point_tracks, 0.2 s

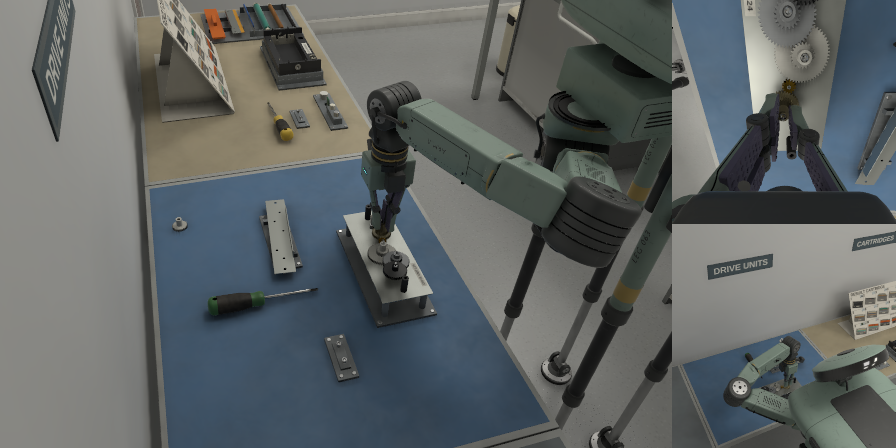R 89 -9 1116, -3 76 65, -96 16 -23, 10. Base. Camera 814, 2 -76 -66
0: (386.8, 167.1, 1.037)
1: (388.7, 217.0, 1.119)
2: (374.1, 219.5, 1.113)
base: (0.000, 0.000, 0.000)

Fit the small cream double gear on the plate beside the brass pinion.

0: (386.8, 167.1, 1.037)
1: (393.3, 216.2, 1.121)
2: (369.5, 220.3, 1.110)
